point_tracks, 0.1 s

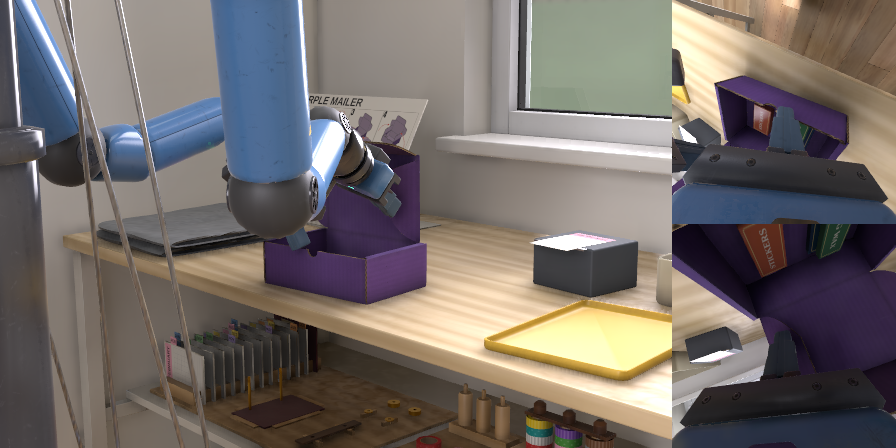R 84 -29 1590, 46 44 77, -72 -33 61, 0. L -58 26 1591, 41 91 -2, -66 32 68, 0. Base. Camera 1166, -1 -98 -18
0: (354.7, 167.7, 1.497)
1: (393.8, 206.6, 1.584)
2: (384.2, 202.5, 1.596)
10: (266.0, 169.6, 1.594)
11: (293.5, 241.4, 1.598)
12: (301.7, 237.5, 1.584)
base: (0.000, 0.000, 0.000)

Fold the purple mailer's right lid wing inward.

0: (358.0, 166.4, 1.522)
1: (395.8, 205.0, 1.609)
2: (386.4, 201.0, 1.621)
10: (266.5, 175.3, 1.595)
11: (293.2, 247.3, 1.598)
12: (301.4, 243.5, 1.585)
